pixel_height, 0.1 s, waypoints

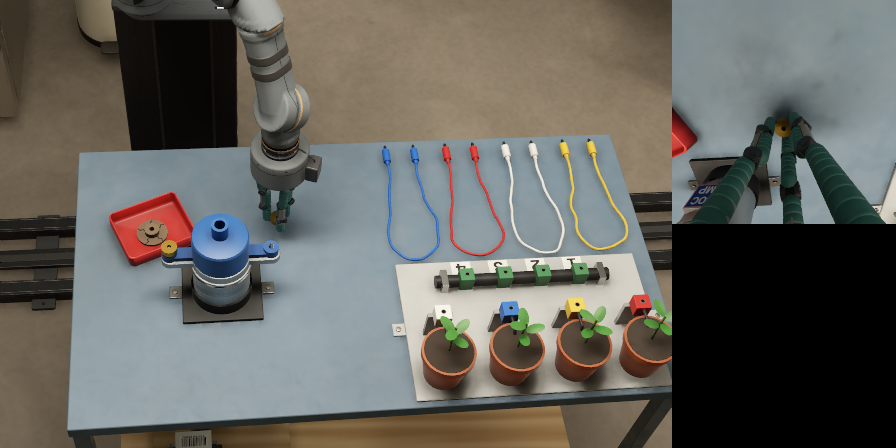R 6 1601 1163, 1 100 -1, 71 0 71, 24. Camera 1634, 6 81 58, 100 -7 0

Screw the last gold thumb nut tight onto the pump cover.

R277201097500450501492
